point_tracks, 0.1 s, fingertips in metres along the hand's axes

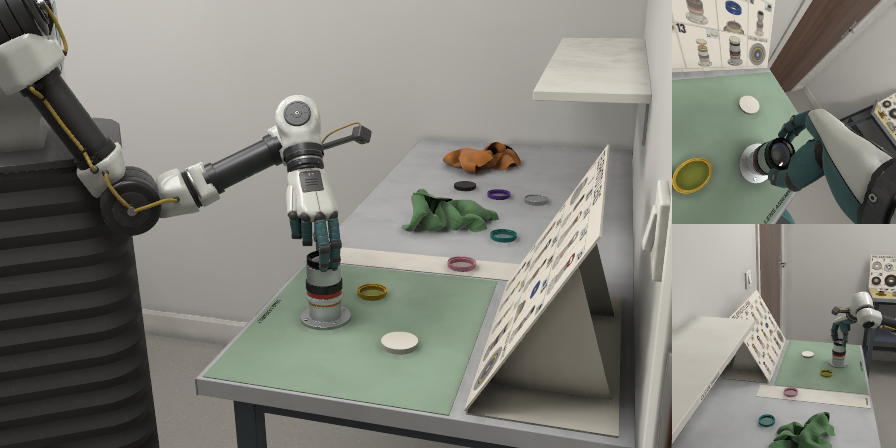R -18 49 1289, 4 93 35, 19 34 -92, 51, tips 14 13 124, 24 78 126, 6 80 126, -10 43 56, -22 42 51. Base. Camera 604, -3 -94 -34
0: (320.1, 182.5, 1.246)
1: (320.1, 245.7, 1.322)
2: (327.9, 262.4, 1.256)
3 thumb: (0.014, 0.013, 0.124)
4 index: (0.024, 0.078, 0.126)
5 middle: (0.006, 0.080, 0.126)
6 ring: (-0.010, 0.043, 0.056)
7 little: (-0.022, 0.042, 0.051)
base: (0.000, 0.000, 0.000)

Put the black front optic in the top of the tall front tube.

0: (319.9, 182.1, 1.248)
1: (313.1, 245.2, 1.325)
2: (333.7, 262.4, 1.254)
3 thumb: (0.014, 0.007, 0.124)
4 index: (0.024, 0.086, 0.126)
5 middle: (0.006, 0.085, 0.126)
6 ring: (-0.010, 0.041, 0.060)
7 little: (-0.021, 0.039, 0.054)
